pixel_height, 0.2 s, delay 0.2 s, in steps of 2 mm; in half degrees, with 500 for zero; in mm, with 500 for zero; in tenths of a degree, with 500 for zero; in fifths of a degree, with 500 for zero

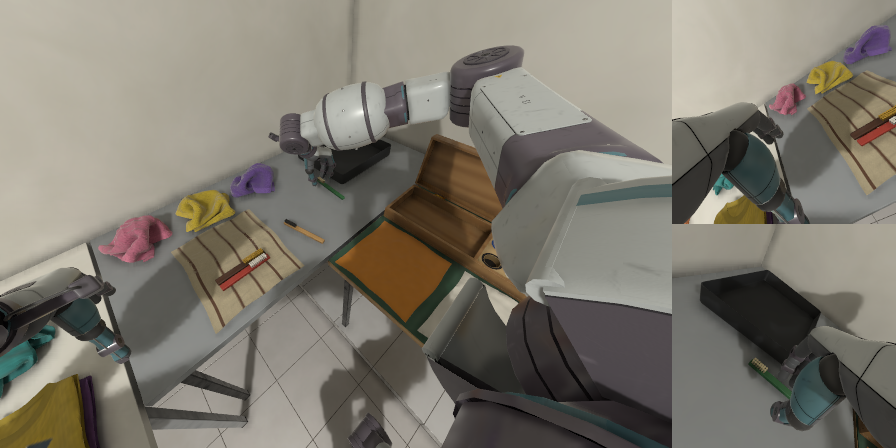R -63 519 703, -1 100 0, 61 1 79, 34, tips 21 31 153, 30 85 155, 6 86 155. L -394 401 136, 0 100 1, 70 1 -71, 119, tips 22 14 152, 30 -130 154, 6 -130 154. Base. Head -45 48. Camera 1406, 0 74 67, 100 0 0

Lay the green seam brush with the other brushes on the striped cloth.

R327175436500518500500t500500500i500499500m500500500 L108319503 B500500500
